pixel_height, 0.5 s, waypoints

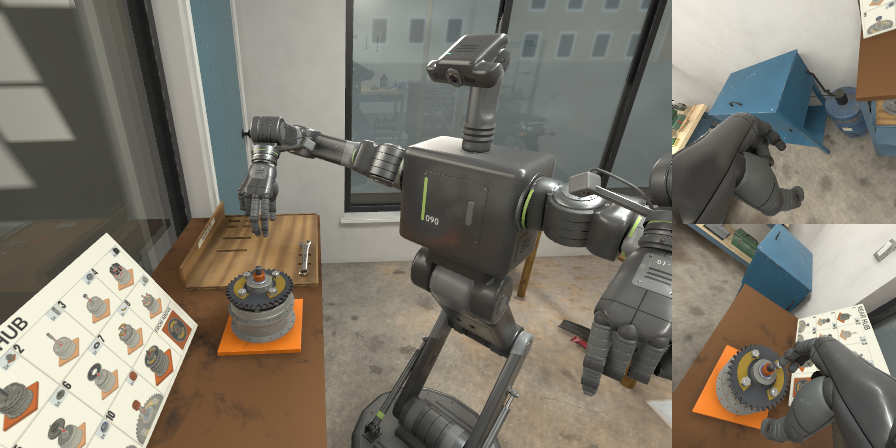R -163 368 781, -1 100 -2, -13 -2 -99, 70, tips 15 4 124, 24 89 126, 6 89 125, -10 40 66, -22 39 59. L 290 316 297, -1 100 1, 74 0 68, 33, tips 15 -14 124, 15 -80 125, 6 -43 74, -10 -40 66, -21 -39 60. Base. Camera 617, 0 43 90, 100 0 0

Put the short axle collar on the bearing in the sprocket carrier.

R274205272501500499499t500500500i500500500m500500500r500500499l500499500 L600365302500500500499t499500500m500500500r500500500l500500500 B500500500
